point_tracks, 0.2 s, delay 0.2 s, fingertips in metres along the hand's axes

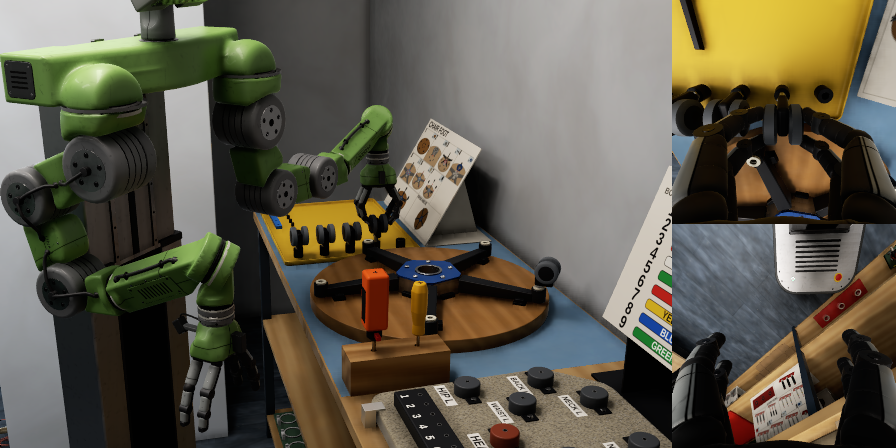R -194 298 1415, 1 95 32, 49 -28 83, 126, tips 18 -74 147, 18 74 147, -18 74 147, -18 -74 147. L 112 -14 2199, 3 97 25, 98 -8 19, 37, tips 19 25 146, 18 -28 146, -18 -27 146, -18 26 146. Base. Camera 782, -1 -95 -32
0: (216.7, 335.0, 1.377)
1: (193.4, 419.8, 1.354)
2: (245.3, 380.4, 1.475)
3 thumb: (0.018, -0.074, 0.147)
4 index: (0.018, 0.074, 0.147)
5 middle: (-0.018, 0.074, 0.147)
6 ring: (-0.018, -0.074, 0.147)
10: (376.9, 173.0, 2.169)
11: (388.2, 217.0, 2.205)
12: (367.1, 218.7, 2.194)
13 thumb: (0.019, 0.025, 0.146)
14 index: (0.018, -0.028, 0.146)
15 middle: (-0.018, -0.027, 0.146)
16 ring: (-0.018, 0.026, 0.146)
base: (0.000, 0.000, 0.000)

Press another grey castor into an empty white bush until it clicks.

0: (216.7, 335.1, 1.377)
1: (193.4, 419.9, 1.354)
2: (245.3, 380.5, 1.475)
10: (387.1, 158.3, 2.146)
11: (395.4, 202.7, 2.185)
12: (381.1, 204.8, 2.168)
13 thumb: (0.019, 0.010, 0.141)
14 index: (0.018, -0.005, 0.139)
15 middle: (-0.018, -0.004, 0.139)
16 ring: (-0.018, 0.004, 0.139)
